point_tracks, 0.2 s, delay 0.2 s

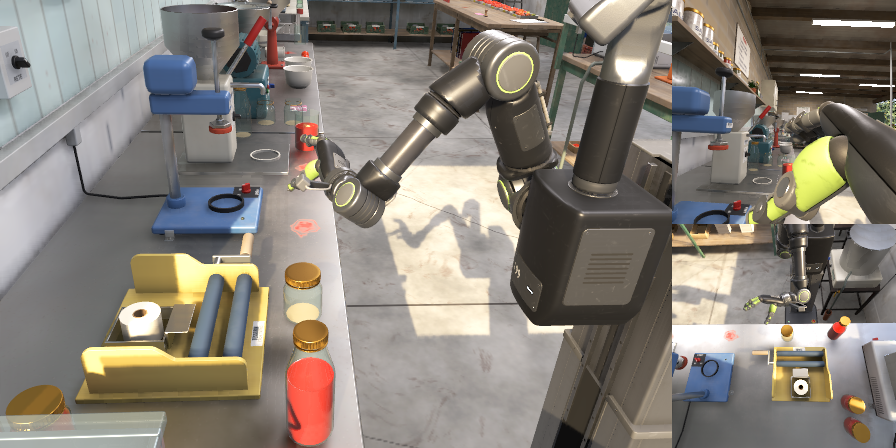R -69 -120 1025, -67 10 74, 26 -90 35, 83, tips 16 -2 113, 25 100 110, 7 102 114, -11 102 110, -29 98 91. Camera 658, 3 -88 -48
0: (341.5, 149.2, 0.937)
1: (292.3, 184.6, 1.007)
2: (307.1, 139.0, 1.043)
3: (0.016, -0.002, 0.113)
4: (0.025, 0.100, 0.110)
5: (0.007, 0.102, 0.114)
6: (-0.011, 0.102, 0.110)
7: (-0.029, 0.098, 0.091)

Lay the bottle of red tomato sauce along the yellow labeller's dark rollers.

0: (331.4, 164.2, 0.925)
1: (288.0, 209.9, 0.989)
2: (276.2, 157.2, 0.999)
